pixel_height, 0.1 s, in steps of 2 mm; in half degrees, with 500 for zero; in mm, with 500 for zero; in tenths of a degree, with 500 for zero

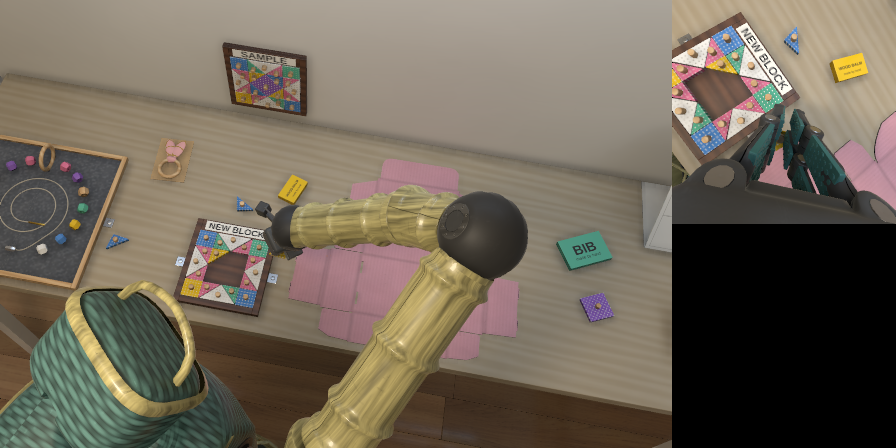R -84 1353 675, -18 93 33, 88 0 48, 10. Base. Camera 2251, 3 88 47, 100 -3 0

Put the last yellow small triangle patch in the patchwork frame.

R252251447500493501496 B500500500
